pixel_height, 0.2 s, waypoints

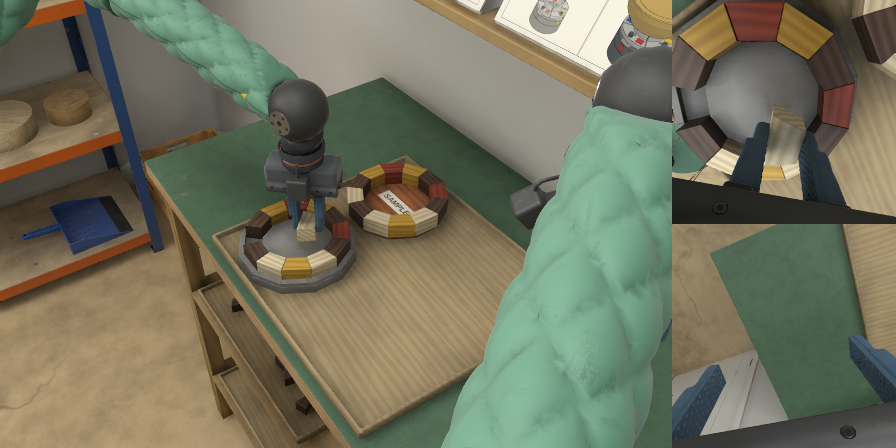R 221 486 438, 0 100 0, -42 0 91, 110. L -71 735 854, 1 100 0, 98 -1 -20, 27. Camera 823, -2 66 75, 100 4 0

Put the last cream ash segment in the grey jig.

R594303337500500500500 L266219085500480501473
